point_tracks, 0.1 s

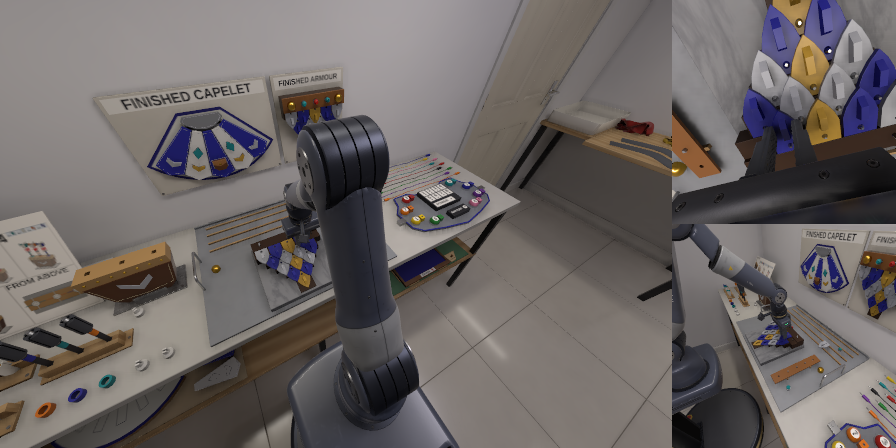R -116 56 776, -8 60 80, -88 33 -34, 21. Base. Camera 675, 0 -70 -72
0: (299.8, 217.9, 0.681)
1: (307.0, 237.1, 0.783)
2: (295.8, 241.4, 0.769)
base: (0.000, 0.000, 0.000)

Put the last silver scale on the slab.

0: (299.8, 215.1, 0.677)
1: (306.9, 234.8, 0.780)
2: (295.8, 239.0, 0.766)
